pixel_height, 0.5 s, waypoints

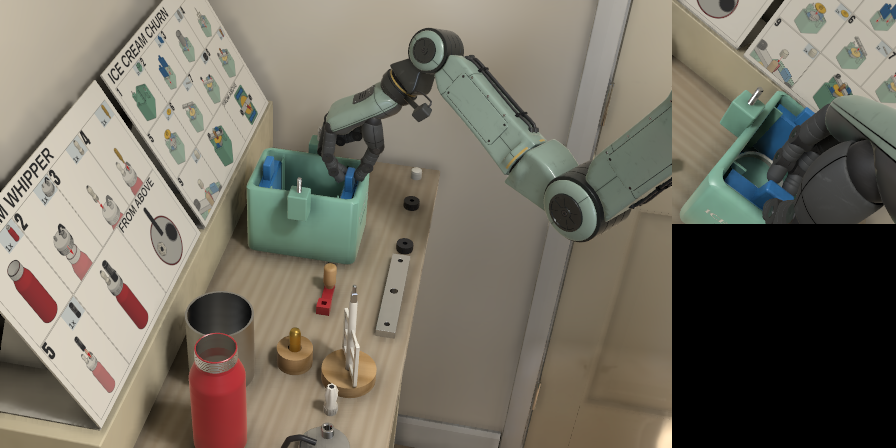R 59 910 1349, -1 100 -1, -99 -1 13, 13, tips 20 39 148, 31 72 149, 9 70 150, -14 52 67. Camera 1068, 2 60 80, 100 -4 0

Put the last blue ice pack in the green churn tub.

R349170157500500500517t499490501i500506501m499509500r500497512
